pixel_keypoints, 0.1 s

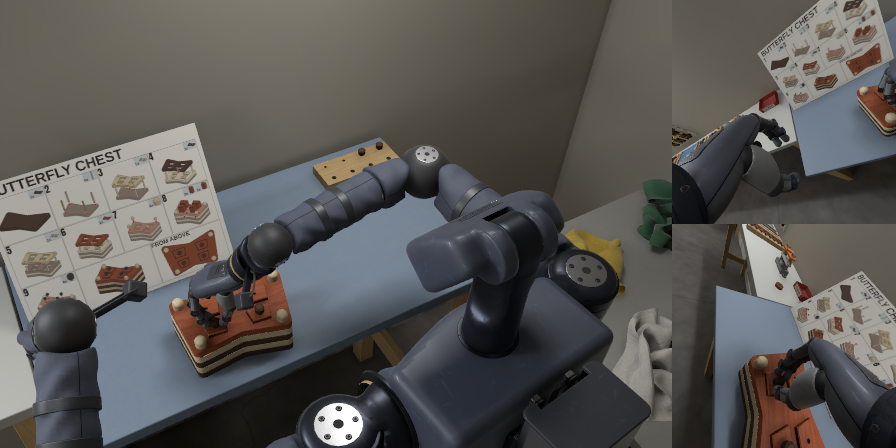R -218 171 1300, -3 72 70, -99 -13 9, 13, tips 14 32 125, 24 60 126, 6 60 125, -10 43 56, -22 42 51. L -382 200 1064, -1 71 70, 66 53 -53, 50, tips 15 -14 124, 23 -79 126, 6 -80 125, -10 -41 66, -21 -39 59. Base. Camera 1147, 1 -71 -71

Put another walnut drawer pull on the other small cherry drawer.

R370567493388636494366632495t500494500i499506500m500506500r500500501l501499501 L219625500251723501231680499t500500500i500500500m500500500r500500500l500500500 B500500500
